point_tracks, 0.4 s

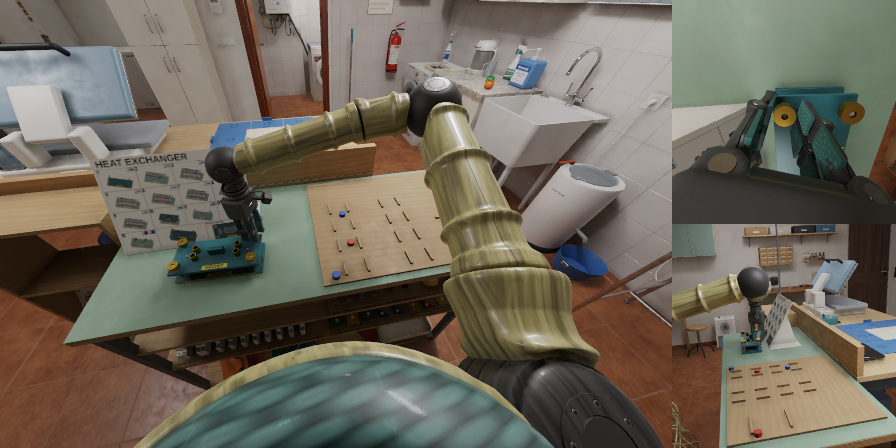R -259 24 693, 0 70 72, -16 71 -69, 31. Base. Head -19 46. Camera 598, 0 -70 -71
0: (239.5, 200.9, 0.607)
1: (254.8, 224.8, 0.710)
2: (247.9, 236.8, 0.676)
base: (0.000, 0.000, 0.000)
head: (-0.337, 0.796)

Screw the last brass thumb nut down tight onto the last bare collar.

0: (239.5, 201.1, 0.607)
1: (255.6, 225.1, 0.710)
2: (247.2, 236.9, 0.676)
